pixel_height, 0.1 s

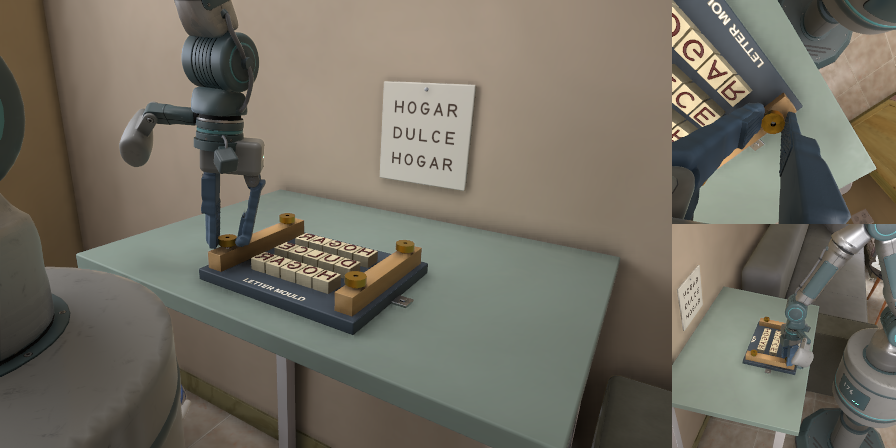R -169 252 668, -7 100 -1, -100 -7 -4, 26. Base. Camera 311, 1 32 95, 100 -2 0

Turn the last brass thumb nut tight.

R219235058501562499489 B500500500
